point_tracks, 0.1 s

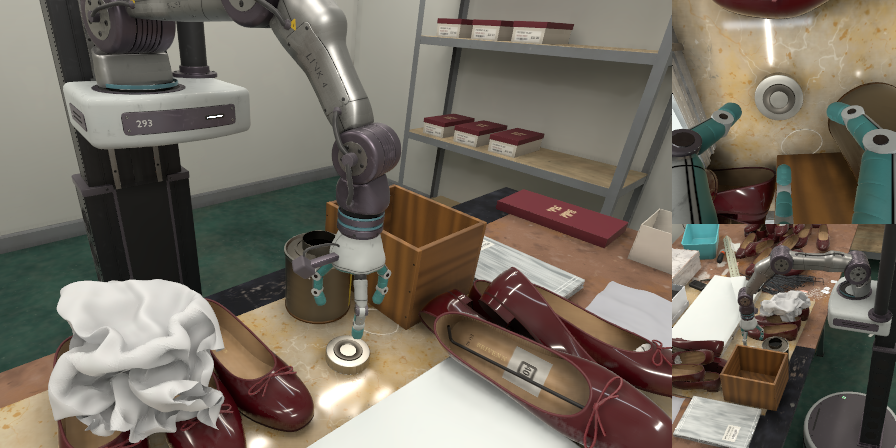R 23 120 592, -6 89 45, -11 -45 89, 82, tips 0 -48 123, 41 24 124, -42 24 123. Camera 455, 5 -90 -44
0: (358.2, 232.7, 0.539)
1: (356.9, 331.0, 0.547)
2: (346.2, 285.7, 0.638)
3: (0.000, -0.048, 0.123)
4: (0.041, 0.024, 0.124)
5: (-0.042, 0.024, 0.123)

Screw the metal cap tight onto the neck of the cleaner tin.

0: (357.6, 237.0, 0.542)
1: (356.7, 334.7, 0.550)
2: (346.1, 289.6, 0.640)
3: (0.000, -0.047, 0.123)
